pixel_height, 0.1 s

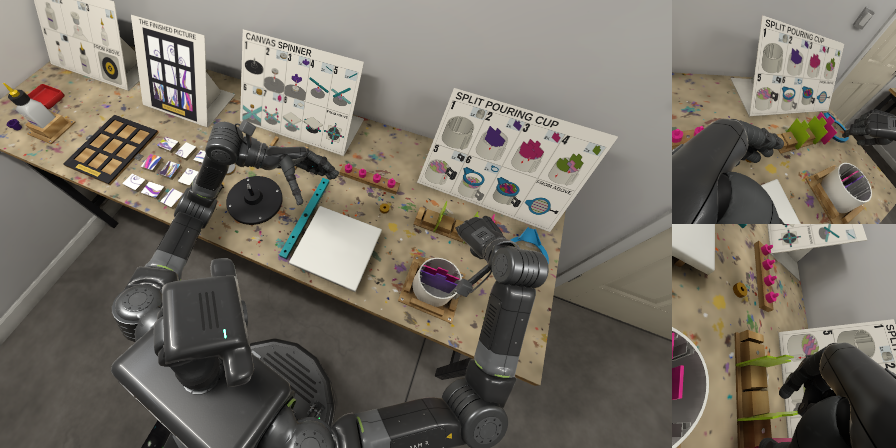R 323 754 344, 31 92 23, -47 -6 88, 26, tips 15 19 124, 15 75 126, 6 44 74, -10 41 65, -21 40 59. L -56 636 441, 62 46 -64, -66 -13 -74, 96, tips 15 12 123, 21 -106 124, 4 -106 125, -13 -107 122, -28 -104 102. Camera 899, -2 88 47, 100 2 0

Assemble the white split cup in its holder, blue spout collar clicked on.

R475237145501520499501t500500500i500500500m500500500r500499500l500499501 L316185264
